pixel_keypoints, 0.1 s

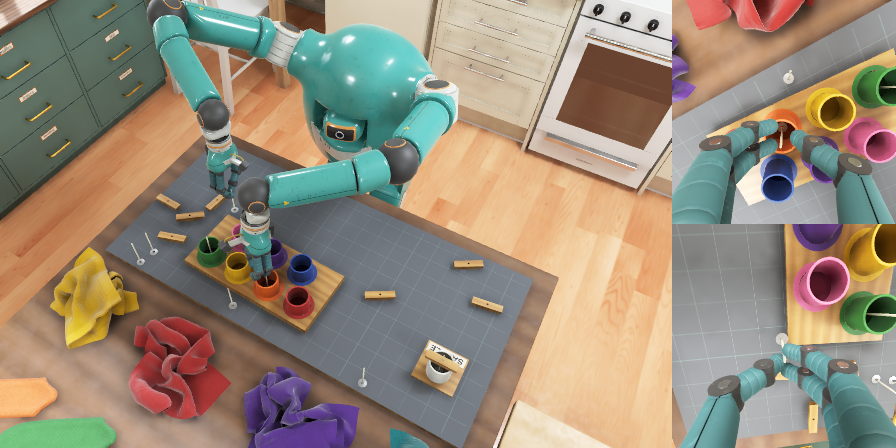R -276 -88 1434, 2 69 73, -52 63 -58, 0, tips 0 -6 145, 12 6 146, -12 3 146. L -186 99 1274, -11 66 74, -50 -68 54, 12, tips 0 15 145, 12 -14 146, -12 -14 147. Base. Camera 1207, 1 -61 -79

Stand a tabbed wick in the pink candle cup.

R388398464398451466393458466t500503499i500497499m500498499 L406527492399565494406585492t500500500i500500500m500499500 B500500500
